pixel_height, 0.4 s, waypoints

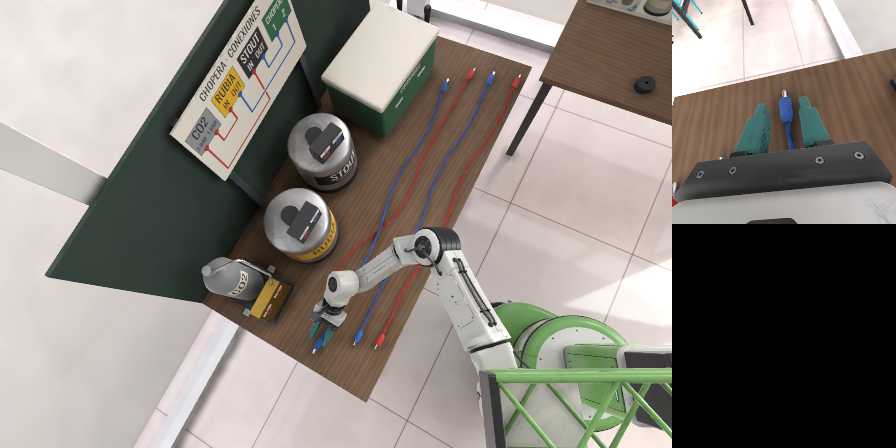R -282 1383 1, -42 58 -70, -86 0 51, 38. Base. Camera 1436, -16 95 26, 99 16 0

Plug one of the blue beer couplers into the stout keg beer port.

R318342015500500500500 B500500500
